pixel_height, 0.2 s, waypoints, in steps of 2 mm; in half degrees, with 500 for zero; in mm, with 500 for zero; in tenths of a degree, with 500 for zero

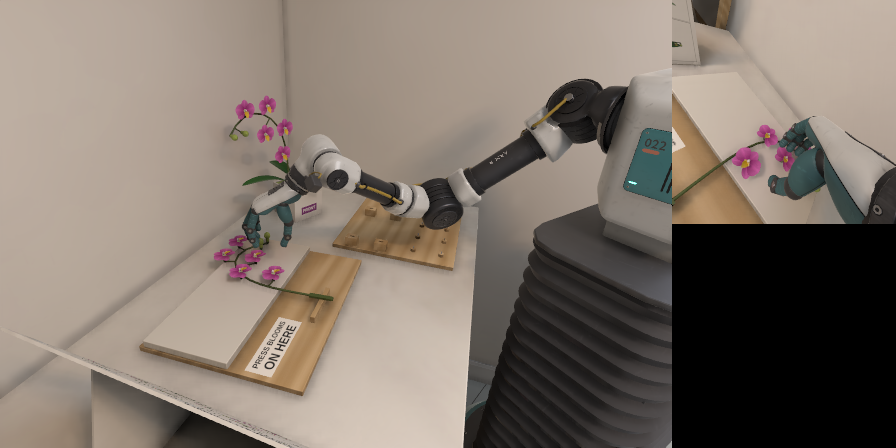R -141 424 727, -6 100 -4, -99 -6 -9, 45, tips 15 16 125, 21 76 126, 4 77 126, -13 77 122, -28 75 109. Base. Camera 1333, 1 46 89, 100 -2 0

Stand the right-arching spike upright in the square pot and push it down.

R274243454496480496483t500509500i500491500m500491500r500492500l500495500 B500500500
